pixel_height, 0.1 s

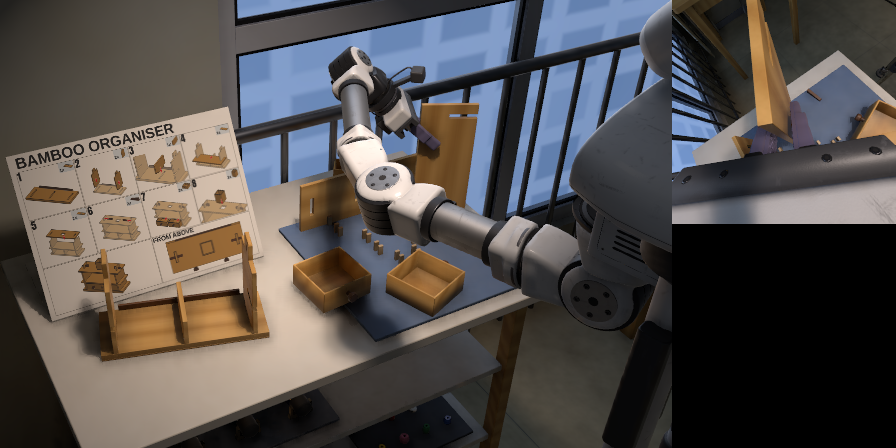R 215 860 1508, 74 67 6, 9 0 -100, 17. Base. Camera 1081, 2 58 82, 100 -3 0

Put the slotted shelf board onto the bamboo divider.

R431144209502500481500 B500500500
